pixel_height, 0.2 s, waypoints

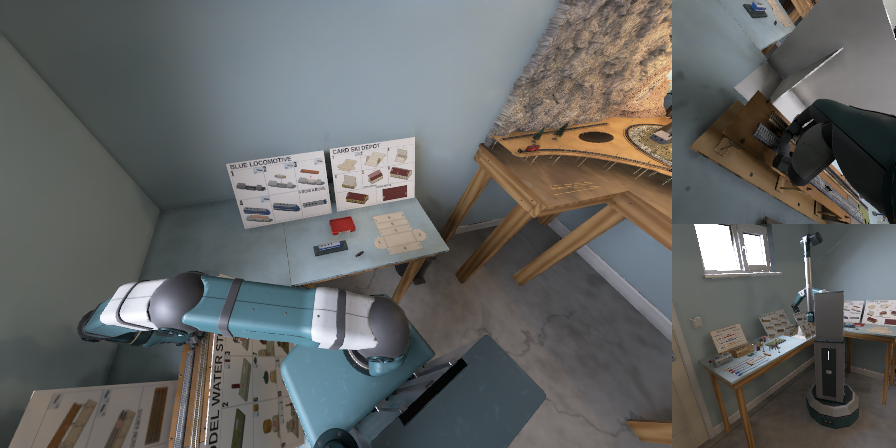R -438 773 153, 2 99 -15, 99 0 14, 0, tips 17 39 105, 20 50 106, 7 46 62. Base. Camera 858, 0 78 63, 100 0 0

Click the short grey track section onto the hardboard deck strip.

R192341085494494499503t500492502i499511502m499500507 B500500500
